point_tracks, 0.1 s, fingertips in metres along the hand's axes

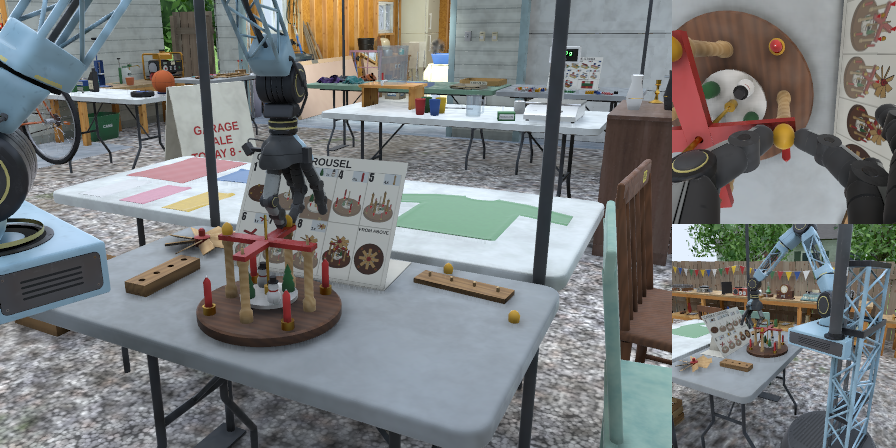R -105 -18 1353, 2 95 30, 52 -27 81, 18, tips 0 -22 175, 30 95 176, 0 19 177, -30 95 176. Base. Camera 578, -1 -95 -30
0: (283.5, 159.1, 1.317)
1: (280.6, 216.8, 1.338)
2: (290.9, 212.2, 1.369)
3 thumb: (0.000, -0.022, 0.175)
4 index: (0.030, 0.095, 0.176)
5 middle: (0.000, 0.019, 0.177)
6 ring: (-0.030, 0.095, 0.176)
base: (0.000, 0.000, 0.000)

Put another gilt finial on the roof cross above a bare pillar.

0: (283.5, 158.4, 1.317)
1: (280.8, 216.1, 1.338)
2: (290.7, 211.7, 1.368)
4 index: (0.030, 0.096, 0.176)
5 middle: (0.000, 0.020, 0.177)
